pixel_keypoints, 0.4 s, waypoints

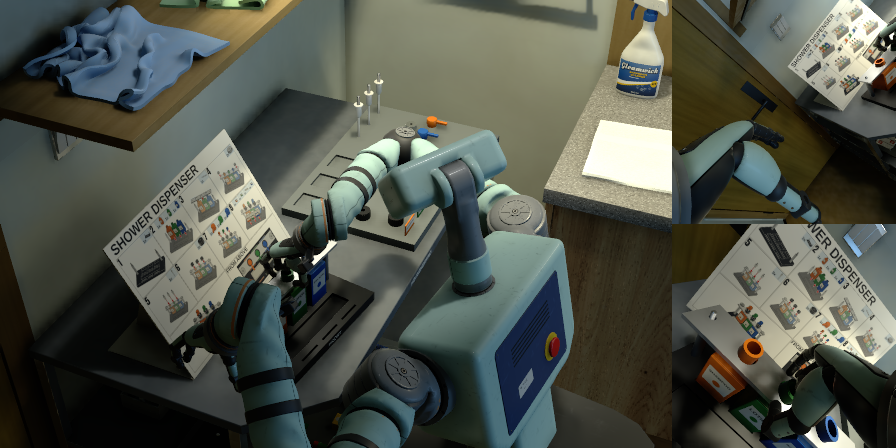R -96 111 1852, 3 80 59, -84 -31 45, 24, tips 13 15 91, 13 66 92, 5 38 52. L -177 210 1389, 2 79 61, 84 32 -45, 81, tips 13 10 103, 18 -89 104, 3 -90 105. Base. Camera 1329, -2 -79 -61

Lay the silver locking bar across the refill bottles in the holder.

R445510500459592499438579501t500497500i500503500m500500500 L366627500 B500500500
